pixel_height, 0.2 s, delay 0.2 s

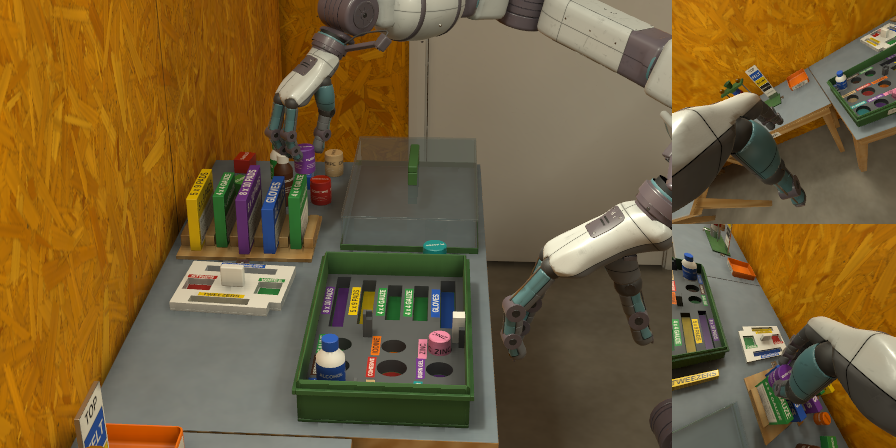R -69 709 1765, 0 100 0, -80 1 -60, 29, tips 22 34 153, 29 82 154, 5 83 155. L 256 641 1019, 0 100 0, 100 0 5, 119, tips 21 14 152, 30 -130 154, 6 -130 154. Base. Camera 913, -1 44 90, 100 2 0

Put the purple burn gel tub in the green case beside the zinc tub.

R329168201500493500485t500512497i500493498m500496499 L578333273 B500500500
